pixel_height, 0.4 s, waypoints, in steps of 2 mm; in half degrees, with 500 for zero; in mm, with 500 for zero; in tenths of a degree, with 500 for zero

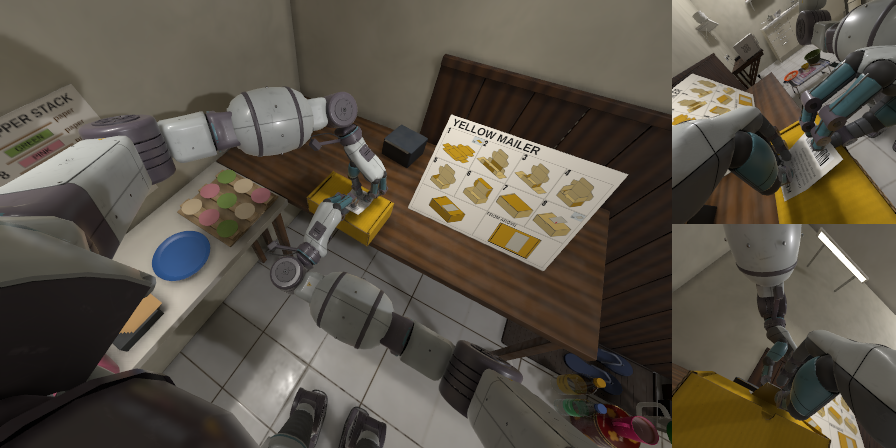R 29 615 459, 55 45 70, 31 -89 33, 9, tips 21 43 152, 30 71 154, 5 73 153. L 84 633 522, -1 100 0, -83 -1 56, 9, tips 22 -44 152, 30 -73 153, 6 -74 153. Base. Camera 1522, 0 84 54, 100 0 0

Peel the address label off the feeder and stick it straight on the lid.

R344206454500500500494t501506499i500500500m500499500 L362193441500500501504t499501501i500498501m500498501 B500500500
